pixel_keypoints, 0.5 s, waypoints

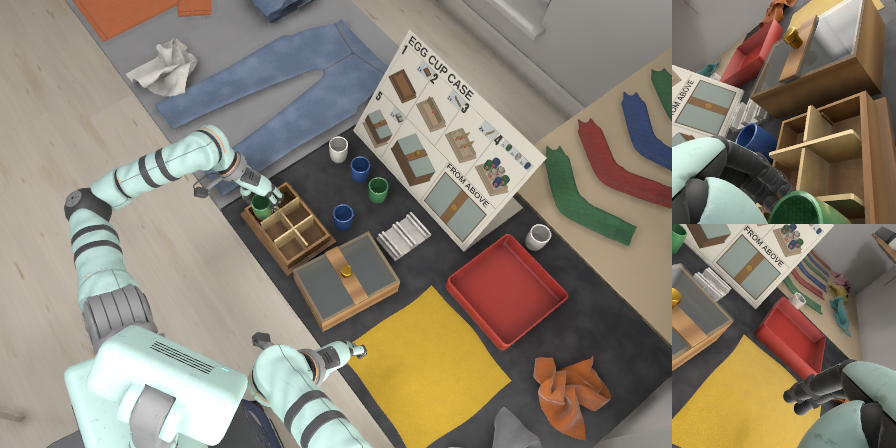R -5 249 1023, 0 44 90, 89 -42 20, 81, tips 13 -10 103, 18 89 104, 3 90 105. L -166 -48 1290, 1 43 90, -98 -18 9, 39, tips 13 -11 105, 18 -62 105, 4 -62 105. Base. Camera 1228, 0 -43 -90

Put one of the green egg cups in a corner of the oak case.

R496682500 L420431509417468508435473509t501486498i499509498m500506498
